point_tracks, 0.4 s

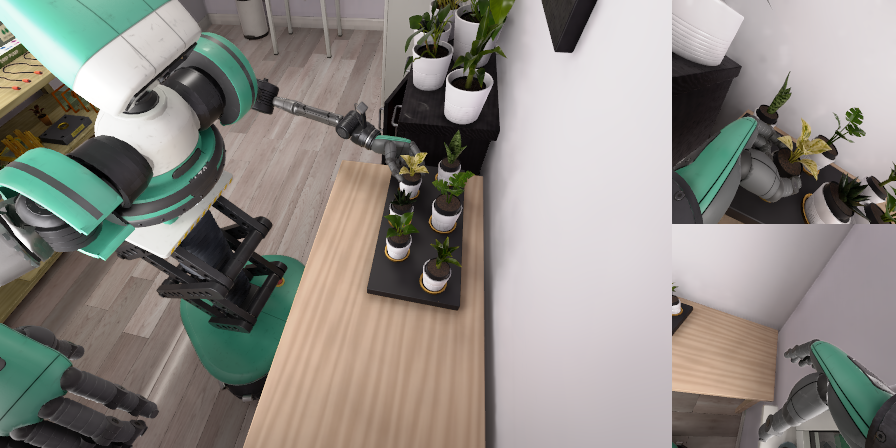R -235 161 352, 14 51 85, 84 38 -37, 96, tips 15 -12 123, 21 106 124, 4 106 125, -13 107 122, -28 104 102. L 193 -128 889, 29 91 -30, -96 27 -12, 28, tips 16 -17 125, 15 -74 126, 6 -45 65, -10 -42 57, -22 -41 52. Camera 723, -7 -61 -79
0: (-14.0, 361.8, 0.249)
1: (72.3, 351.4, 0.373)
2: (140.6, 414.9, 0.330)
3: (0.015, -0.012, 0.123)
4: (0.021, 0.106, 0.124)
5: (0.004, 0.106, 0.125)
6: (-0.013, 0.107, 0.122)
7: (-0.028, 0.104, 0.102)
10: (394.2, 134.3, 0.926)
11: (401.4, 175.4, 0.886)
12: (418.8, 170.7, 0.892)
13: (0.016, -0.017, 0.125)
14: (0.015, -0.074, 0.126)
15: (0.006, -0.045, 0.065)
16: (-0.010, -0.042, 0.057)
17: (-0.022, -0.041, 0.052)

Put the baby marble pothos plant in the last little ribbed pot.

0: (-13.9, 362.1, 0.249)
1: (72.3, 351.6, 0.373)
2: (140.7, 415.1, 0.330)
10: (394.2, 133.8, 0.924)
11: (401.5, 174.8, 0.885)
12: (418.7, 170.3, 0.891)
13: (0.017, -0.016, 0.125)
17: (-0.021, -0.041, 0.053)
